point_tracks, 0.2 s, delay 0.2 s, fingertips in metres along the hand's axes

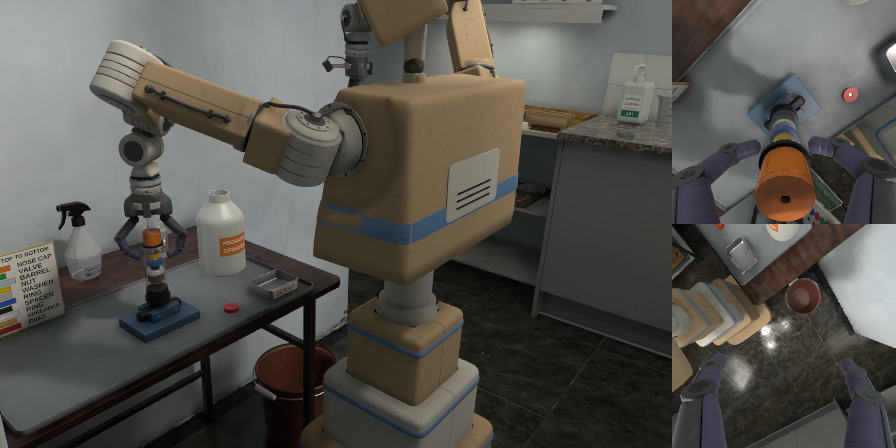R 48 -281 1439, -2 94 35, -21 -35 91, 126, tips 0 -74 146, 0 74 147. L -381 71 1166, -2 93 36, 98 -6 21, 49, tips 0 34 133, 0 -32 132. Base. Camera 645, 2 -94 -35
0: (355.3, 66.2, 1.397)
1: (361.0, 119.3, 1.372)
2: (347.1, 109.7, 1.506)
3 thumb: (0.000, -0.074, 0.146)
4 index: (0.000, 0.074, 0.147)
10: (147.0, 202.6, 1.123)
11: (170.0, 255.8, 1.173)
12: (135.6, 258.2, 1.159)
13 thumb: (0.000, 0.034, 0.133)
14 index: (0.000, -0.032, 0.132)
base: (0.000, 0.000, 0.000)

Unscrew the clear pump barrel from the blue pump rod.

0: (355.3, 66.2, 1.397)
1: (361.0, 119.3, 1.372)
2: (347.1, 109.7, 1.505)
10: (147.4, 202.3, 1.123)
11: (167.8, 255.7, 1.172)
12: (137.7, 257.8, 1.159)
13 thumb: (0.000, 0.029, 0.130)
14 index: (0.000, -0.028, 0.131)
